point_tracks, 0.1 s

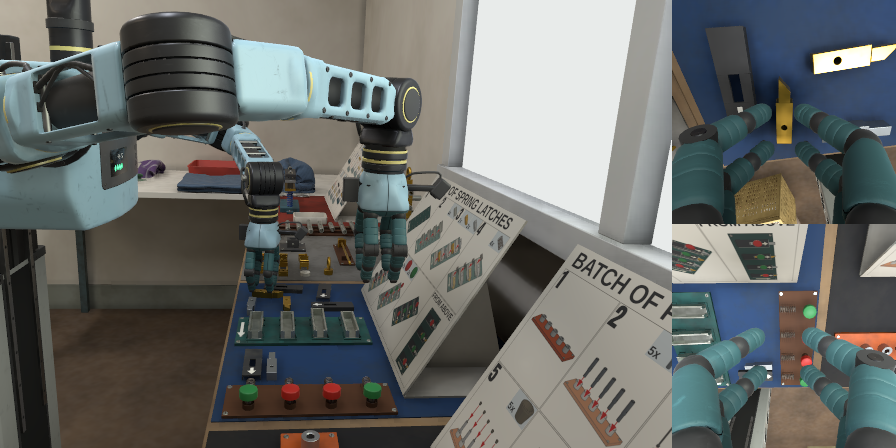R 57 59 738, -5 97 23, 10 24 -97, 29, tips 19 -23 131, 19 23 131, -19 23 131, -19 -23 131. L -153 123 1112, -5 97 24, -7 23 -97, 18, tips 19 16 131, 19 -18 131, -19 -16 131, -19 18 131. Base. Camera 419, 4 -97 -24
0: (382.0, 179.9, 0.709)
1: (373.1, 260.2, 0.761)
2: (379.3, 271.4, 0.714)
3: (0.019, -0.023, 0.131)
4: (0.019, 0.023, 0.131)
5: (-0.019, 0.023, 0.131)
6: (-0.019, -0.023, 0.131)
10: (262.4, 226.1, 1.084)
11: (259.7, 284.9, 1.094)
12: (263.3, 278.7, 1.131)
13: (0.019, 0.016, 0.131)
14: (0.019, -0.018, 0.131)
15: (-0.019, -0.016, 0.131)
16: (-0.019, 0.018, 0.131)
base: (0.000, 0.000, 0.000)

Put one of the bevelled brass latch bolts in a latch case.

0: (381.9, 179.8, 0.709)
1: (373.0, 260.2, 0.761)
2: (379.1, 271.4, 0.714)
3: (0.019, -0.022, 0.131)
4: (0.019, 0.022, 0.131)
5: (-0.019, 0.022, 0.131)
6: (-0.019, -0.022, 0.131)
10: (262.1, 229.1, 1.086)
11: (259.8, 287.6, 1.097)
12: (263.1, 281.8, 1.131)
13: (0.019, 0.015, 0.131)
14: (0.019, -0.017, 0.131)
15: (-0.019, -0.015, 0.131)
16: (-0.019, 0.017, 0.131)
